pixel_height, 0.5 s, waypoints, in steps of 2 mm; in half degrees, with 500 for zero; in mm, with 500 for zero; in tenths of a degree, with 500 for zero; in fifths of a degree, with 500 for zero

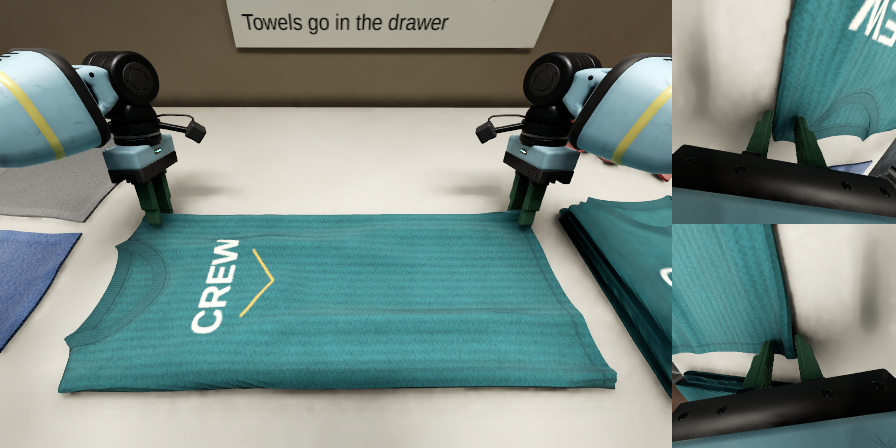R 315 390 376, 0 94 -35, 0 35 94, 27. L -300 389 377, 0 94 -34, -1 -34 -94, 27. Base. Head 0 48. Camera 1216, 0 74 67, 100 0 0

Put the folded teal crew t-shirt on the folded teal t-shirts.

R527190434512502499507 L151191435512497501508 B500500500
